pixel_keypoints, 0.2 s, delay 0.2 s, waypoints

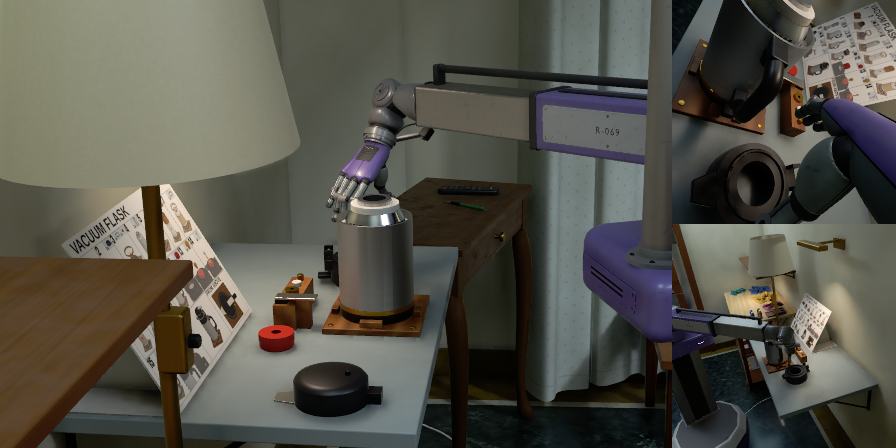R 66 -19 2020, 4 94 35, -59 30 -75, 93, tips 15 -30 110, 21 122 106, 4 124 110, -12 125 107, -30 118 84. Base. Camera 694, -4 -96 -28

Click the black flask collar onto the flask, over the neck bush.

R526427513542502511514528508t500499500i500501500m500501499l500500500 B500500501
